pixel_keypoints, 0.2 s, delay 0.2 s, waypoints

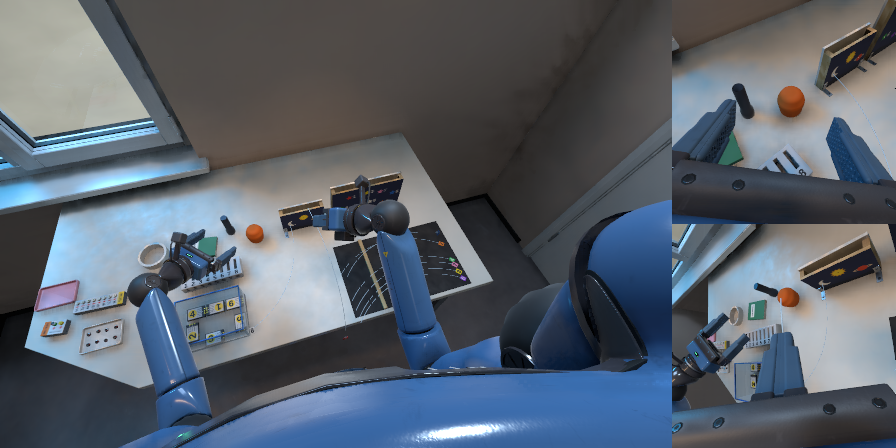R -44 -7 737, -66 1 75, 75 6 66, 0. L -338 55 828, 30 -39 87, 88 46 -10, 94. Base. Head -16 57. Camera 893, 0 -54 -84

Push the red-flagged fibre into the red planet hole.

R504487462469488468475489468 L349560500397542500364514500 B500500500 E501500
